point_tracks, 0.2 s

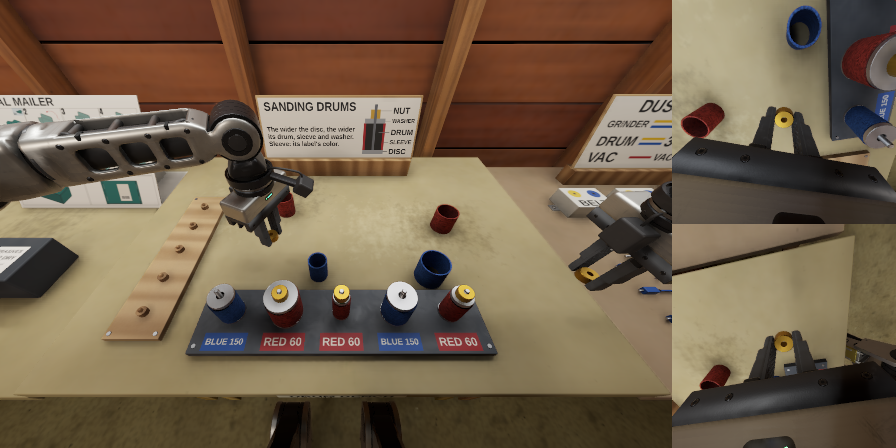R 394 78 348, 0 68 73, 5 73 -68, 24. L -129 20 446, 0 68 73, -42 67 -61, 24. Base. Head 0 47. Camera 1263, 0 -68 -73
0: (674.5, 219.7, 0.260)
1: (577.6, 261.0, 0.363)
2: (600.6, 286.0, 0.333)
10: (253.6, 184.7, 0.357)
11: (263.1, 241.0, 0.432)
12: (276.3, 225.7, 0.459)
base: (0.000, 0.000, 0.000)
head: (0.000, 0.820)

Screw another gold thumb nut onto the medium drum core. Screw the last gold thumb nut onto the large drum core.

0: (632.7, 217.8, 0.255)
1: (543.9, 262.3, 0.356)
2: (570.7, 284.5, 0.329)
10: (234.1, 192.0, 0.321)
11: (251.1, 252.7, 0.395)
12: (259.3, 235.2, 0.423)
